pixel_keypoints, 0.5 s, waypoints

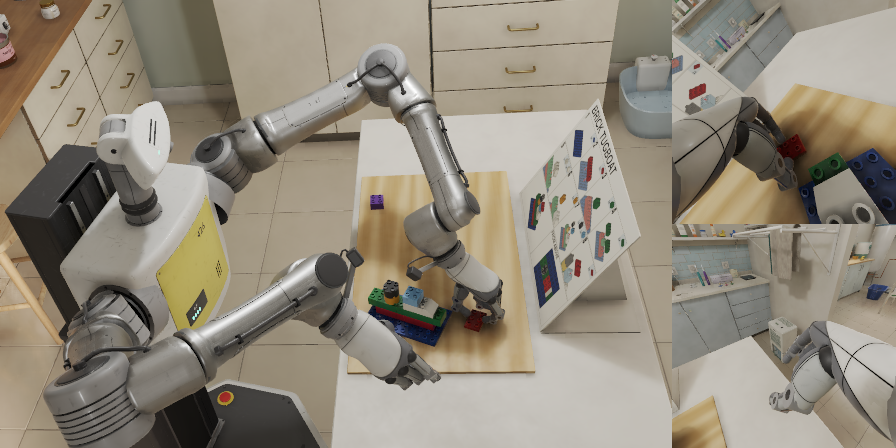R 131 213 1175, 57 35 74, 53 53 -66, 33, tips 13 17 134, 16 85 135, 7 47 80, -11 43 71. L 287 191 1525, 11 73 68, -88 -24 40, 14, tips 16 -28 122, 18 -69 123, 7 -47 77, -11 -44 69. Camera 1216, -11 -73 -68

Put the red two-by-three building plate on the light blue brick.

R542675500574686499592717501t500500500i500500500m500500500r500500500 L636556483631618480641620485t500492498i501507498m500500496r500499498
